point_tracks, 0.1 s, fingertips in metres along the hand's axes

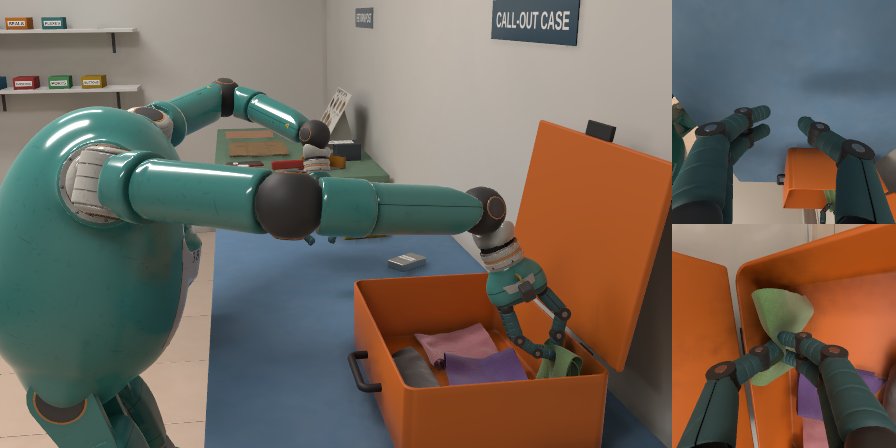R 319 189 1123, 45 89 12, -89 45 0, 0, tips 0 -12 144, 12 1 145, -12 1 145. L -34 30 1685, 6 100 -7, 99 -5 13, 30, tips 0 24 145, 12 -23 147, -12 -23 146. Base. Camera 1419, -1 -96 -27
0: (512.7, 278.0, 1.109)
1: (551.8, 344.8, 1.123)
2: (540.0, 350.8, 1.123)
3 thumb: (0.000, -0.012, 0.144)
4 index: (0.012, 0.001, 0.145)
5 middle: (-0.012, 0.001, 0.145)
10: (316.9, 183.9, 1.693)
11: (331.1, 235.8, 1.688)
12: (309.2, 237.0, 1.682)
13 thumb: (0.000, 0.024, 0.145)
14 index: (0.012, -0.023, 0.147)
15 middle: (-0.012, -0.023, 0.146)
base: (0.000, 0.000, 0.000)

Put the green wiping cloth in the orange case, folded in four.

0: (506.8, 281.0, 1.108)
1: (546.0, 347.8, 1.122)
2: (534.2, 353.7, 1.122)
3 thumb: (0.000, 0.005, 0.135)
4 index: (0.012, -0.011, 0.138)
5 middle: (-0.012, -0.011, 0.138)
10: (316.8, 183.9, 1.693)
11: (331.0, 235.8, 1.688)
12: (309.2, 237.0, 1.682)
13 thumb: (0.000, 0.025, 0.145)
